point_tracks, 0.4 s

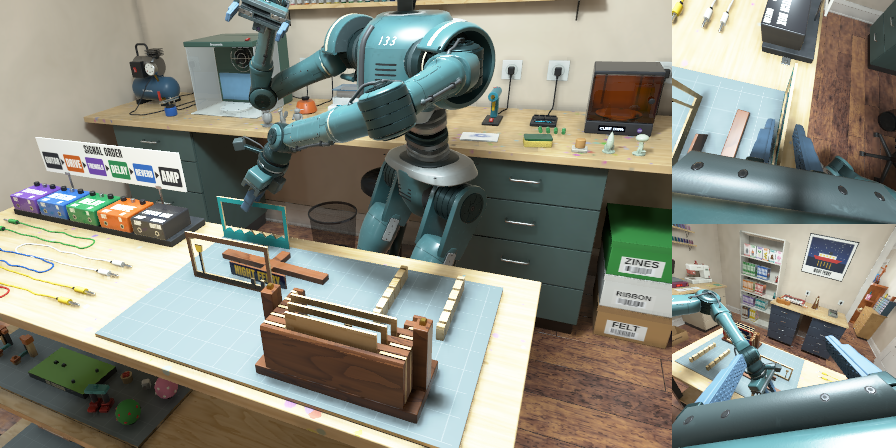R -190 -462 1142, -12 65 -75, -93 -33 -14, 110. L -206 -50 1184, -47 65 60, 43 -43 79, 26. Base. Camera 1402, -6 -89 -46
0: (264.9, 8.3, 1.232)
1: (279.7, 35.4, 1.151)
2: (226.3, 13.9, 1.133)
10: (268.7, 166.5, 1.112)
11: (254.9, 198.4, 1.203)
12: (244.2, 206.0, 1.166)
base: (0.000, 0.000, 0.000)

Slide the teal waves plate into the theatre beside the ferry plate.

10: (269.0, 166.7, 1.111)
11: (252.0, 200.4, 1.192)
12: (247.3, 203.7, 1.176)
